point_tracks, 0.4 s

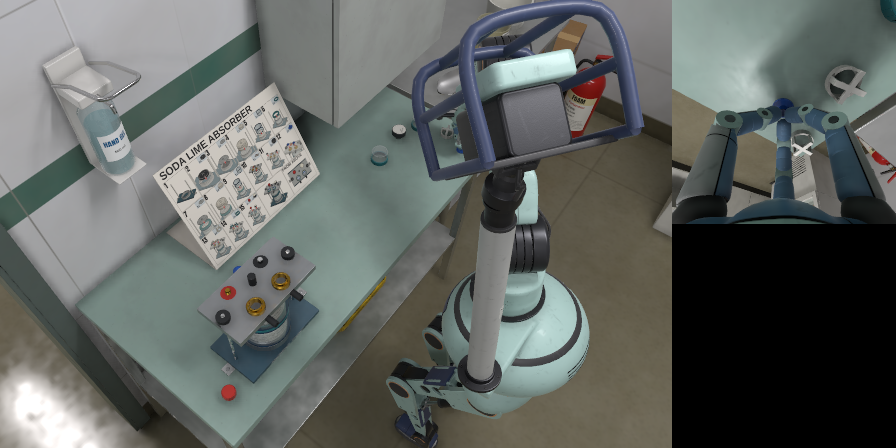R 378 -240 1736, 0 60 80, 49 -70 52, 5, tips 0 -12 144, 8 5 143, -8 5 143. Base. Camera 1283, 0 -60 -80
0: (469.0, 112.4, 1.640)
1: (460.1, 145.1, 1.730)
2: (463.3, 139.9, 1.743)
3: (0.000, -0.012, 0.144)
4: (0.008, 0.005, 0.143)
5: (-0.008, 0.005, 0.143)
base: (0.000, 0.000, 0.000)

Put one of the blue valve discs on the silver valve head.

0: (468.6, 115.1, 1.647)
1: (458.7, 148.9, 1.734)
2: (463.7, 140.7, 1.754)
3: (0.000, -0.018, 0.146)
4: (0.015, 0.008, 0.146)
5: (-0.016, 0.008, 0.146)
